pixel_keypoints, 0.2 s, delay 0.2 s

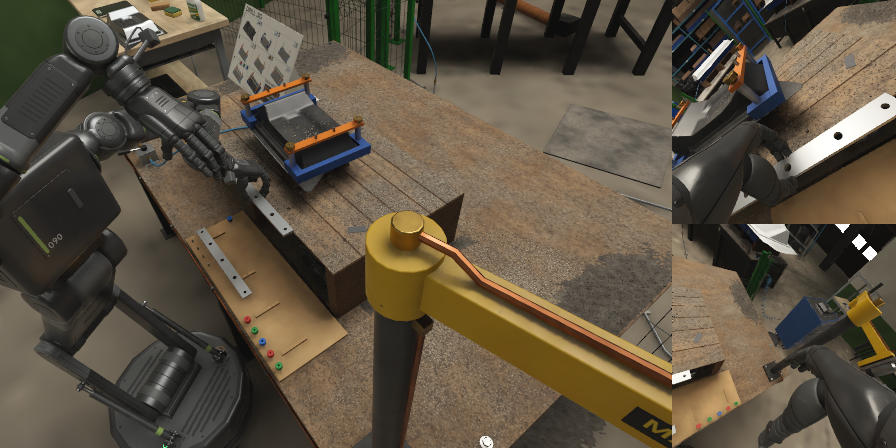R -245 -112 747, 5 69 72, 94 21 -26, 96, tips 15 -12 123, 21 106 124, 4 106 125, -13 107 122, -28 104 102. L -228 -82 1224, 5 69 73, -80 47 -38, 27, tips 15 -25 125, 24 -66 125, 7 -67 125, -10 -43 56, -22 -41 51. Base. Camera 1090, -5 -69 -73

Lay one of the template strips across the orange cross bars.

R337311500 L413344477417402481427396476t502476493i498514496m499510497r500500500l500500500 B500500500
